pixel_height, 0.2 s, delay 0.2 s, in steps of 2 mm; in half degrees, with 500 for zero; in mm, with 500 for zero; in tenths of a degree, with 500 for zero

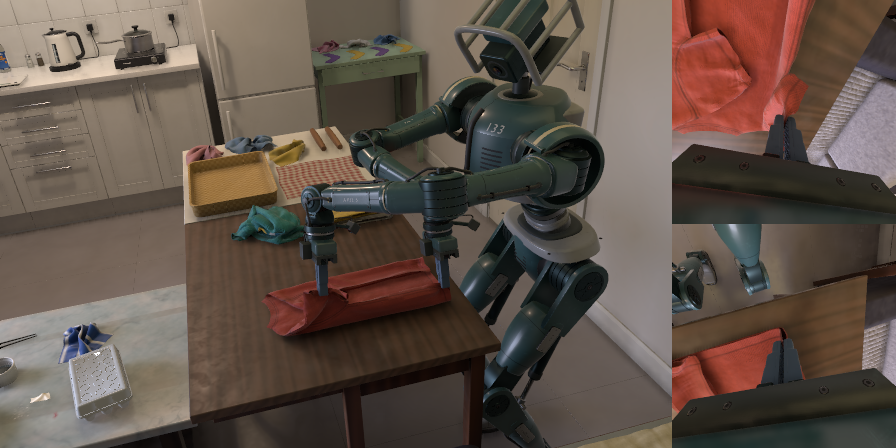R 191 820 1176, 6 97 -25, 23 -26 -94, 3. L -96 760 1094, -5 96 -29, 28 -26 -92, 4. Base. Camera 1656, -4 48 88, 100 9 0

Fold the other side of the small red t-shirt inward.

R440278418487500497501 L318279449488515498502 B500500500
